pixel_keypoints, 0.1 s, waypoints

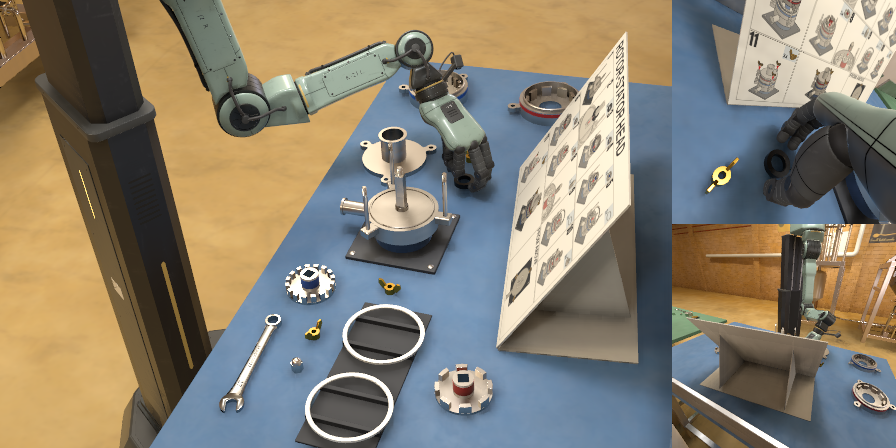R 253 -100 1845, 9 78 62, 56 47 -68, 56, tips 19 19 148, 31 94 150, 8 94 150, -13 48 79. Base. Camera 1110, -9 -78 -62

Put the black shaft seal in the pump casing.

R626348501614413501639438501t500500500i500500500m500500500r500501501 B500500501
